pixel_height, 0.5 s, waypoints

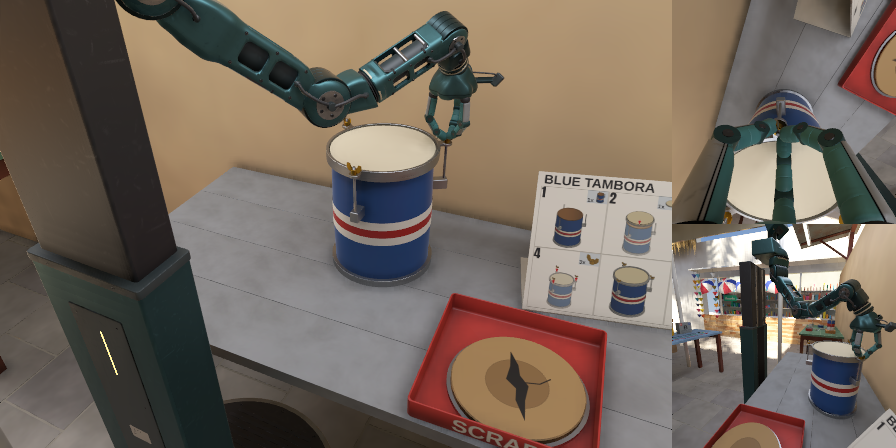R 227 504 1100, -1 100 0, -50 0 -87, 4, tips 0 -17 153, 3 2 146, -9 5 150. Base. Camera 831, -2 55 83, 100 4 0

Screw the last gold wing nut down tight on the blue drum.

R448134326500516500496t500514494i499499499m506494495 B500500500
